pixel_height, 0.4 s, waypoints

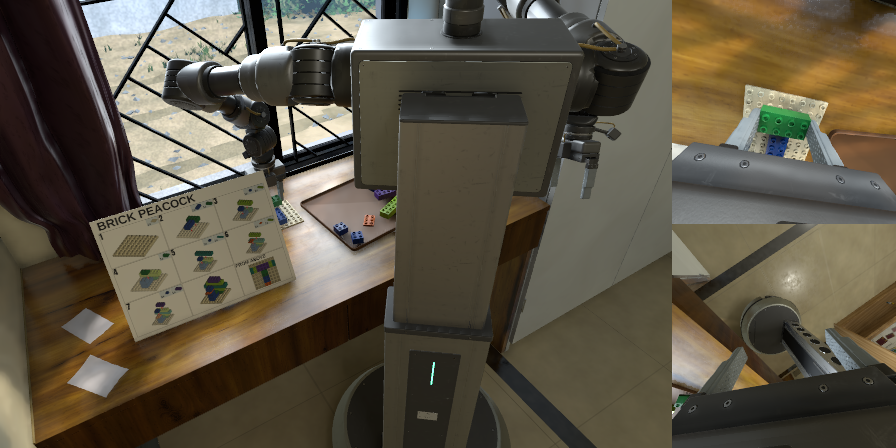R 538 707 990, -6 94 -35, 23 -32 -92, 110. L -249 876 1224, 0 100 0, 87 0 49, 62. Base. Camera 924, -3 63 78, 100 5 0

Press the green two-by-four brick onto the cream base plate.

R568187216500500500500 L270203034500501500490 B500500500
